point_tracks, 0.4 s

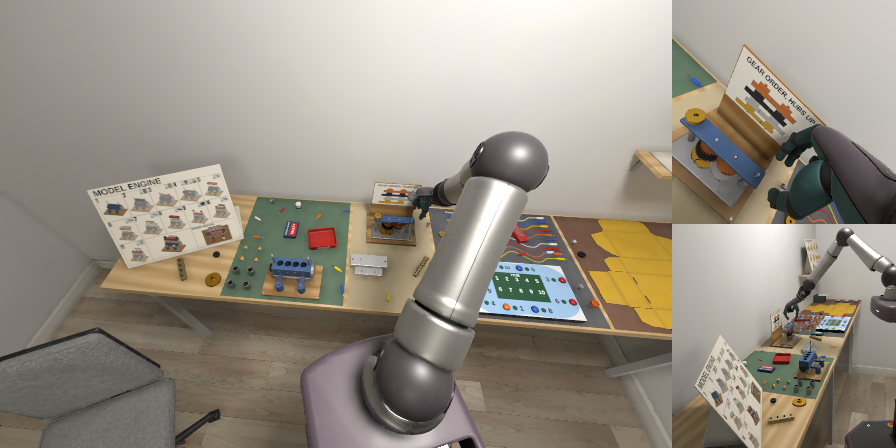R 304 -47 982, 1 63 78, -7 -77 63, 36, tips 15 21 124, 24 72 126, 6 72 125, -10 40 66, -21 39 59. Base. Camera 879, 0 -63 -78
0: (426.7, 186.0, 0.889)
1: (420.3, 216.0, 0.964)
2: (416.2, 204.6, 1.000)
3: (0.015, 0.021, 0.124)
4: (0.024, 0.072, 0.126)
5: (0.006, 0.072, 0.125)
6: (-0.010, 0.040, 0.066)
7: (-0.021, 0.039, 0.059)
base: (0.000, 0.000, 0.000)

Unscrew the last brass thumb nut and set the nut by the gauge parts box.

0: (391.9, 185.4, 0.893)
1: (388.4, 215.3, 0.968)
2: (384.9, 204.0, 1.003)
